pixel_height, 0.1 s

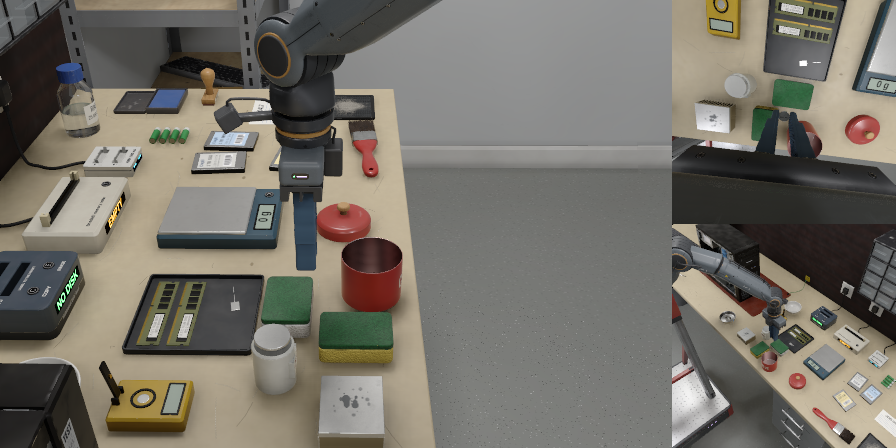R -42 521 708, -1 100 0, 2 0 100, 19. Camera 639, 0 56 83, 100 1 0

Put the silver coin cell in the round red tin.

R339238118500500499494
